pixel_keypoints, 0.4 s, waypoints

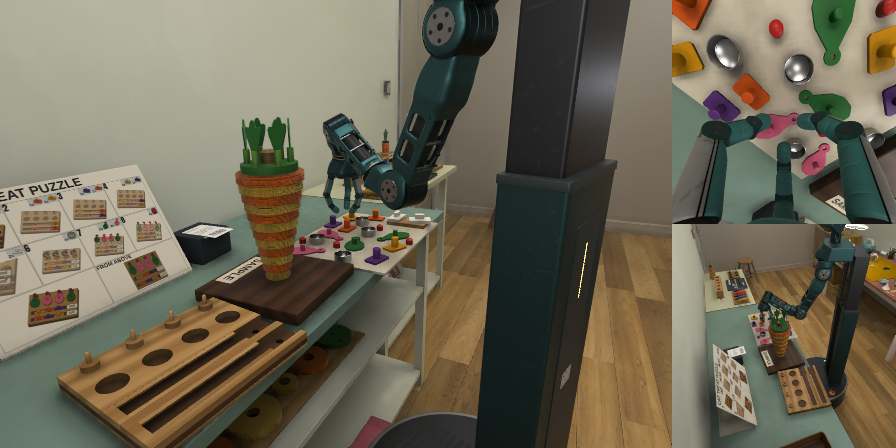R 27 -49 1228, 3 96 29, -20 29 -93, 36, tips 0 -26 152, 23 13 152, -23 13 152. Base. Camera 1185, -3 -95 -30

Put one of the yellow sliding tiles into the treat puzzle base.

R513407625517457622511464622i501500500m499500500 B500500500
